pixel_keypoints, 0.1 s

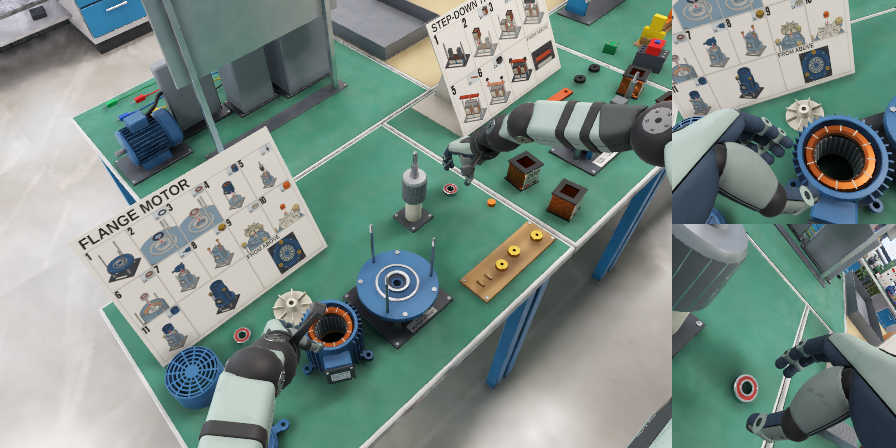R 276 -115 1135, 9 64 76, -50 -63 59, 50, tips 13 8 105, 20 71 106, 5 71 105, -8 34 56. L -50 192 841, 57 28 77, 73 26 -63, 43, tips 13 -11 104, 18 -67 105, 3 -67 105, -10 -69 102. Base. Camera 902, -10 -63 -77

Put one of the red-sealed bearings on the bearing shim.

R626361503631436504612409503t500500500i500500500m500500500r500500500 L420657500484682498456657501t500500500i500500500m500500500 B500500500
